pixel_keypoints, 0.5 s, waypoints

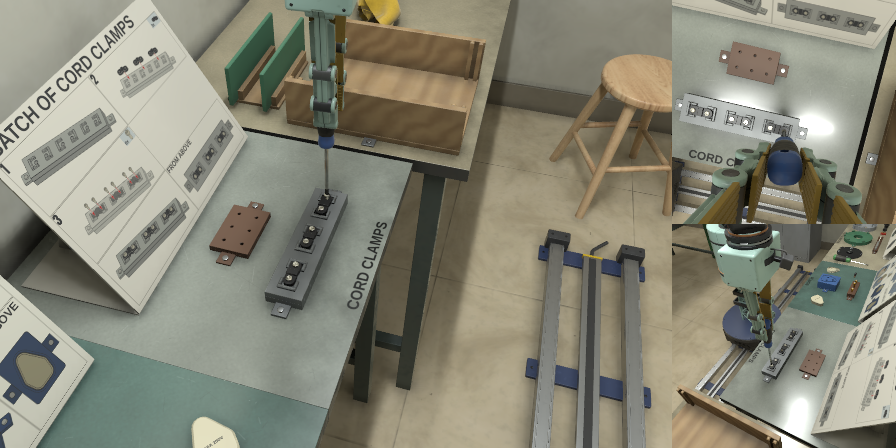R -10 -170 884, 0 69 72, 21 -70 68, 32. Camera 726, 0 -70 -71

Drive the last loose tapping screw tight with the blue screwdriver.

R490208503484328518496321487
